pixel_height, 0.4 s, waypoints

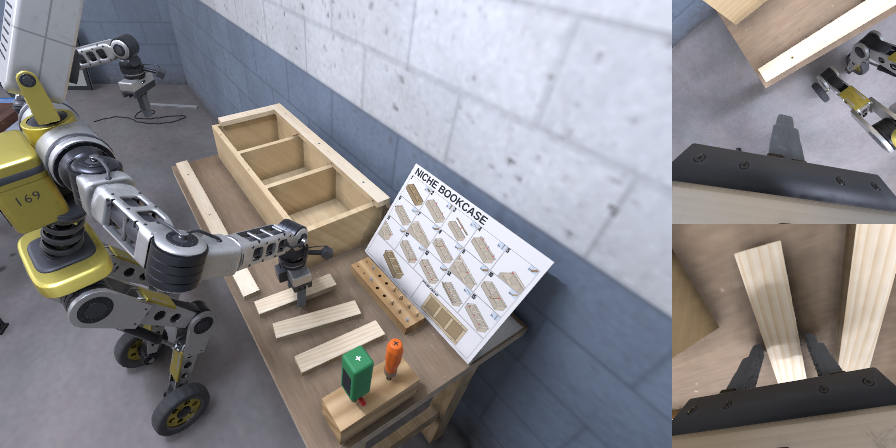R -99 789 618, 0 100 0, 45 0 -89, 60. L -631 557 1189, -1 100 0, -20 0 -98, 0. Base. Camera 810, 0 66 75, 100 -1 0

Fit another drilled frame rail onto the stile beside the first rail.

R296293015500500500500 L147112253 B500500500
